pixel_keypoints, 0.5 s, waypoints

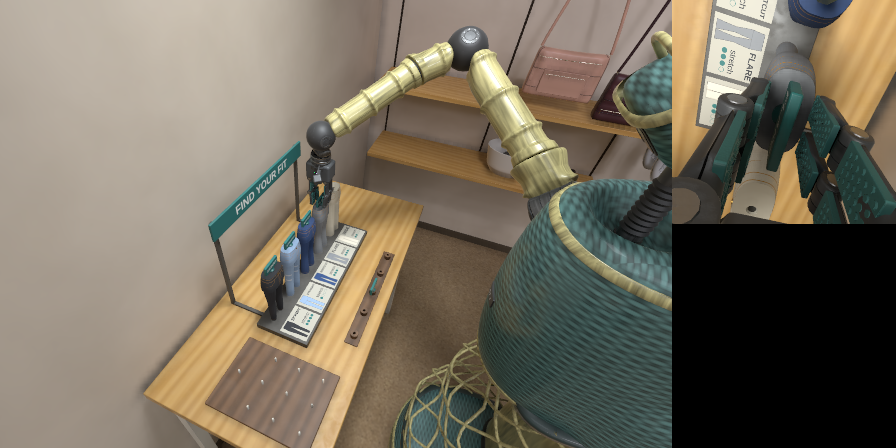R -53 -87 1157, -4 74 67, -92 -29 26, 32. Camera 963, 4 -74 -67

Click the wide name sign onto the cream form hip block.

R486398467493448469479442469
